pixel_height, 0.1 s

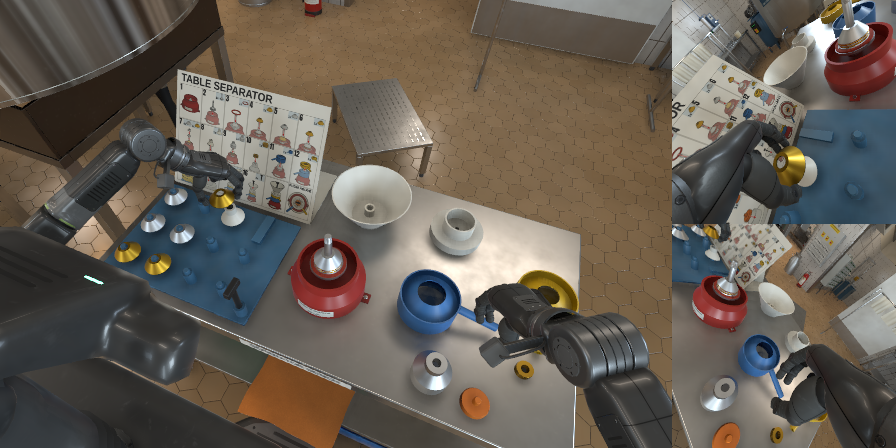R 260 615 255, 0 100 1, -13 -1 99, 26, tips 15 26 124, 24 67 125, 7 67 125, -10 41 66, -21 40 59. L -266 699 616, 0 100 0, -92 0 -39, 56, tips 15 -11 124, 24 -82 125, 6 -82 126, -10 -40 62, -21 -40 57. Base. Camera 810, 1 79 61, 100 -1 0

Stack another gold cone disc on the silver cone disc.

R490328194500500500501t500500500i501501500m500500500r500500499l500500499 L235199133500500500485t500498500i500501500m500501500r500500500l500500500 B500500500
